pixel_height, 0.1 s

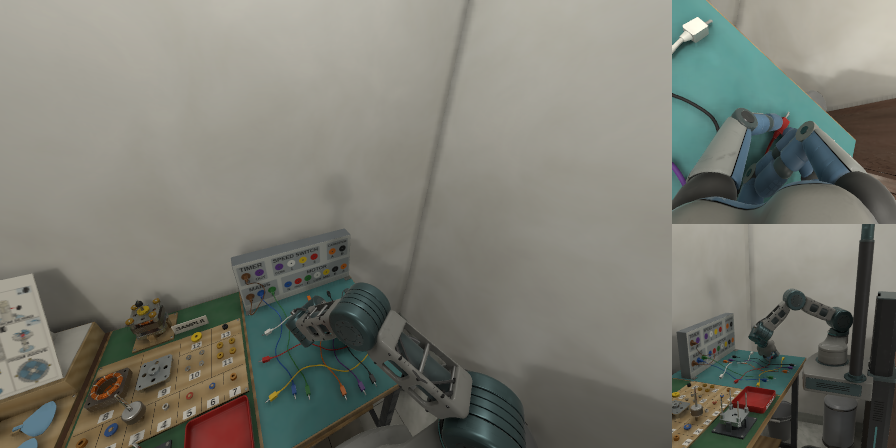R 108 742 502, 66 71 25, 36 0 -93, 7, tips 0 -16 158, -23 0 94, 0 9 157, 17 0 122. Base. Camera 760, 0 51 86, 100 0 0

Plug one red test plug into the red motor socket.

R365329020500500500493t500509496i499500505m500485492r507500486 B500500500
